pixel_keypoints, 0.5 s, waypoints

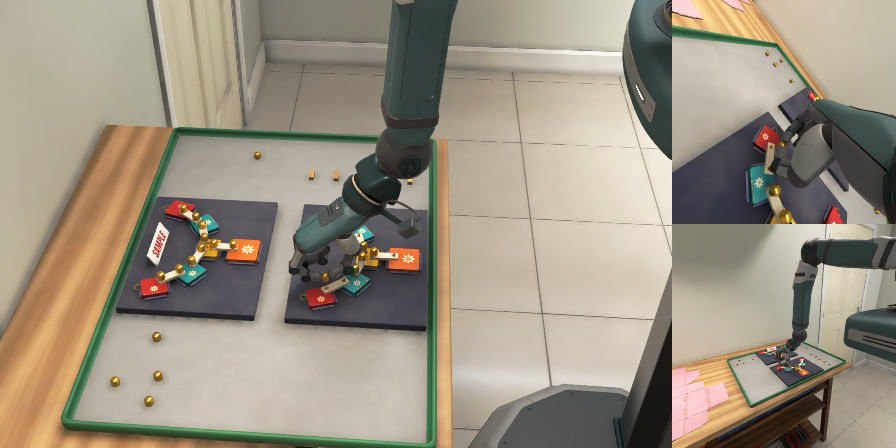R -18 80 1282, 1 75 66, -99 11 -11, 2, tips 17 34 106, 18 57 108, 7 44 69. Base. Camera 945, -1 -75 -66

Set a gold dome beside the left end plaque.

R487497498494589498482590498t500502499i500498499m500500500 B500500500
